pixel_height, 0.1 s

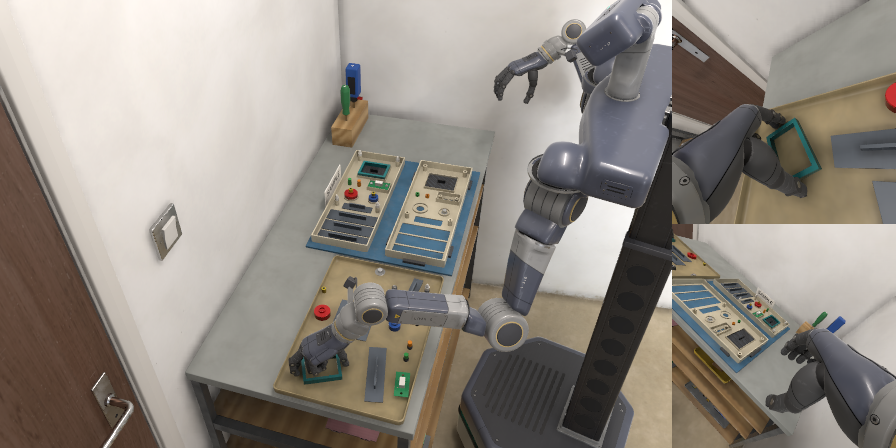R 474 997 1656, -21 97 -14, -98 -21 0, 66, tips 14 6 125, 21 87 126, 4 87 125, -12 88 122, -28 89 109. L -95 1207 877, -1 100 0, 99 1 13, 96, tips 15 10 124, 24 -103 125, 6 -103 125, -10 -40 66, -21 -39 59. Base. Camera 1228, -3 66 75, 100 5 0

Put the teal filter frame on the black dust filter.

R513096231500500500501t500500500i500500500m500500500r500501500l501501500 L320364022500500500491t500492501i500506500m500505500r500500499l499500500 B500500500
